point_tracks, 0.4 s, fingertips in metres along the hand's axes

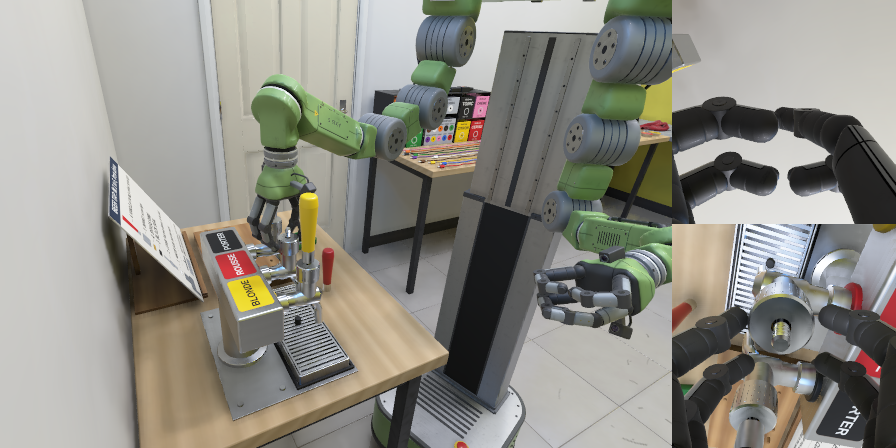R -106 25 747, -5 89 45, -71 28 -64, 45, tips 18 -31 146, 18 31 147, -18 30 146, -18 -30 146. L 284 115 497, -91 28 -29, 33 10 -94, 0, tips 0 0 147, 18 -11 108, -18 -11 108, -18 11 108. Base. Camera 605, 4 -89 -45
0: (280.3, 177.9, 0.693)
1: (294.3, 230.6, 0.767)
2: (267.7, 240.7, 0.726)
3 thumb: (0.018, -0.031, 0.146)
4 index: (0.018, 0.031, 0.147)
5 middle: (-0.018, 0.030, 0.146)
6 ring: (-0.018, -0.030, 0.146)
10: (614.7, 280.8, 0.532)
11: (557.8, 313.3, 0.488)
12: (544.6, 308.4, 0.506)
13 thumb: (0.000, 0.000, 0.147)
14 index: (0.018, -0.011, 0.108)
15 middle: (-0.018, -0.011, 0.108)
16 ring: (-0.018, 0.011, 0.108)
base: (0.000, 0.000, 0.000)

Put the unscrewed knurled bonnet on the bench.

0: (288.2, 176.7, 0.698)
1: (299.5, 235.0, 0.749)
2: (278.7, 233.2, 0.753)
3 thumb: (0.018, -0.019, 0.146)
4 index: (0.018, 0.018, 0.147)
5 middle: (-0.018, 0.018, 0.146)
6 ring: (-0.018, -0.018, 0.146)
10: (614.9, 280.4, 0.532)
11: (558.0, 312.9, 0.487)
12: (544.7, 308.1, 0.506)
14 index: (0.018, -0.012, 0.109)
15 middle: (-0.018, -0.012, 0.108)
16 ring: (-0.018, 0.011, 0.109)
